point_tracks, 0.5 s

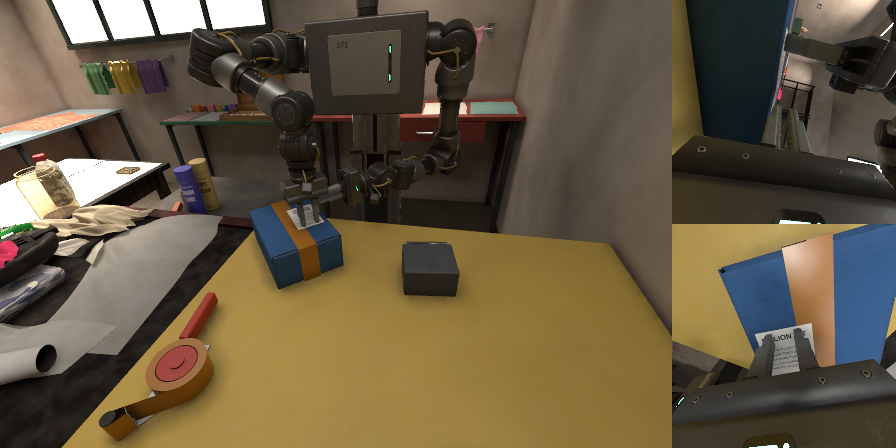R -71 -12 853, 9 84 54, -90 30 -31, 28. L -42 -80 935, -90 35 -27, -15 -81 -57, 10. Base. Camera 1366, -8 -84 -54
0: (302.5, 178.4, 0.788)
1: (316.9, 216.2, 0.860)
2: (300.5, 221.3, 0.845)
10: (356.1, 183.4, 0.968)
11: (319.9, 191.8, 0.927)
12: (321.7, 200.5, 0.943)
base: (0.000, 0.000, 0.000)

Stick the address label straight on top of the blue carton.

0: (302.7, 180.0, 0.790)
1: (321.0, 216.2, 0.866)
2: (296.5, 224.0, 0.844)
10: (356.1, 183.6, 0.968)
11: (319.9, 192.0, 0.926)
12: (321.6, 200.6, 0.943)
